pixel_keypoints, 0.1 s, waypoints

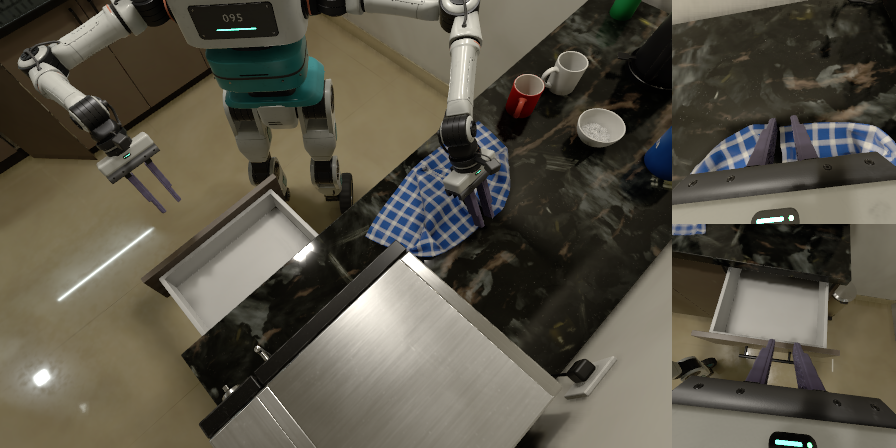R -418 -55 1045, 42 70 58, -73 64 -24, 34. L 366 -17 1038, 42 70 58, -73 64 -25, 26. Camera 1900, -9 -44 -89

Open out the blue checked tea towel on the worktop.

R300410501342456500324476500 L632440523636501522648484522
